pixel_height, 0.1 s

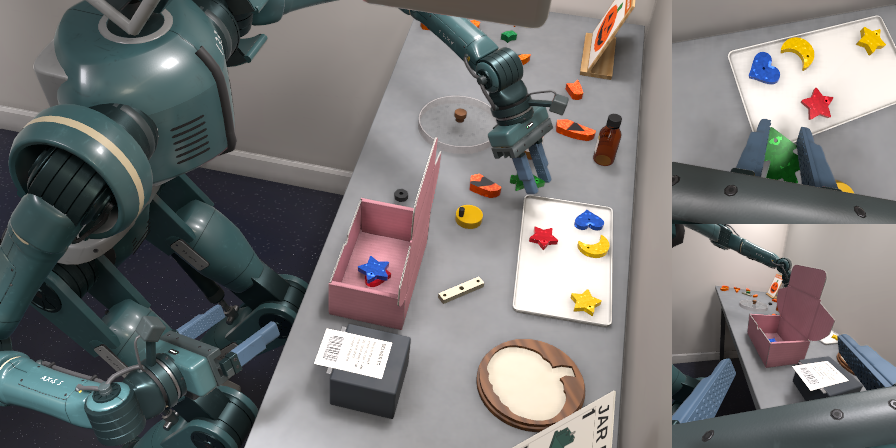R -122 964 768, 68 7 73, 68 -43 -59, 110. L 355 1056 1158, 38 85 -37, -69 -1 -72, 30. Base. Camera 1127, 0 71 71, 100 -1 0

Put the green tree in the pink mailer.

R240322164 L507170081500495502493 B500500500
